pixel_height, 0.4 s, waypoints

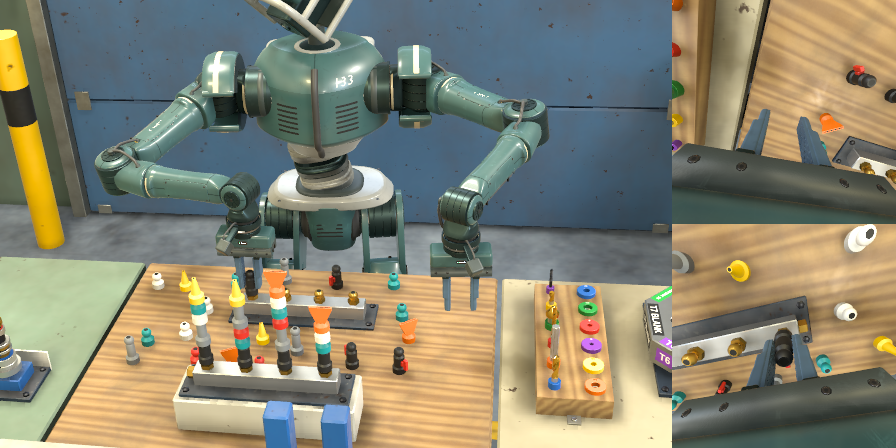R -235 1100 1646, -1 100 0, -99 -1 16, 22. L 175 1070 1496, 0 100 0, -100 0 6, 36. Base. Camera 1179, -3 51 86, 100 6 0

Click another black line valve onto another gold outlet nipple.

R249279082500500500515 L459302109 B500500500
